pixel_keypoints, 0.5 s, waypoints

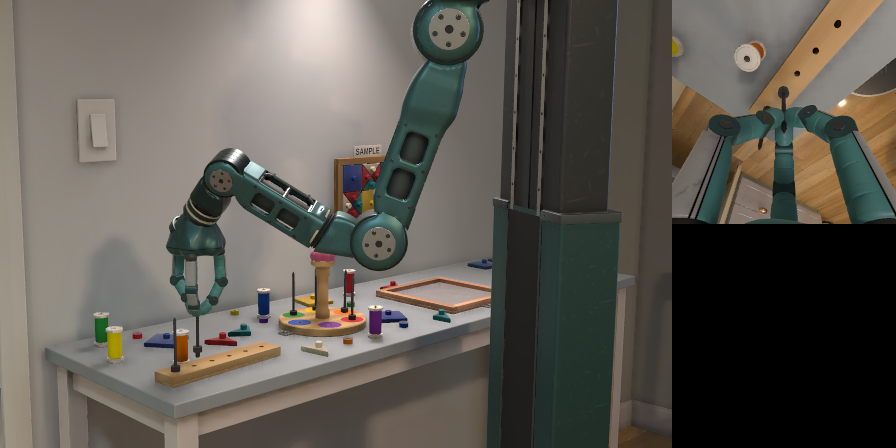R -234 140 1524, -1 99 15, 83 9 -55, 0, tips 0 -9 151, 8 4 152, -6 3 152. Base. Camera 481, 1 -99 -15

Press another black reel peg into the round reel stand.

R426457578425554579429556575t500509495i488493492m512493492 B500500500
